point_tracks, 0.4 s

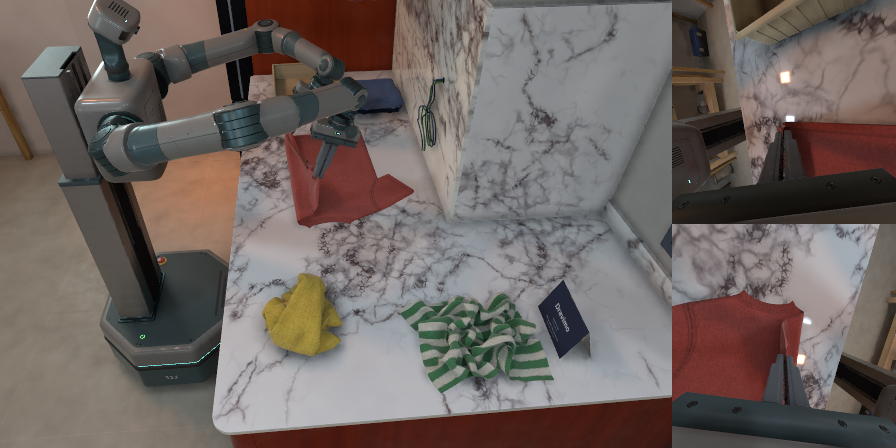R -50 -149 1458, -34 73 59, -93 -17 -33, 4. L -158 -334 1759, -55 68 48, 82 34 47, 4. Base. Camera 959, -1 -75 -66
0: (331.6, 137.4, 1.387)
1: (321.6, 172.7, 1.462)
2: (313.9, 171.0, 1.454)
10: (308.1, 100.7, 1.701)
11: (293.0, 129.3, 1.764)
12: (287.2, 126.5, 1.753)
base: (0.000, 0.000, 0.000)

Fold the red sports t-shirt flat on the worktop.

0: (332.8, 138.0, 1.389)
1: (322.1, 173.0, 1.463)
2: (315.6, 171.6, 1.456)
10: (308.4, 100.8, 1.701)
11: (292.5, 129.1, 1.763)
12: (287.7, 126.6, 1.754)
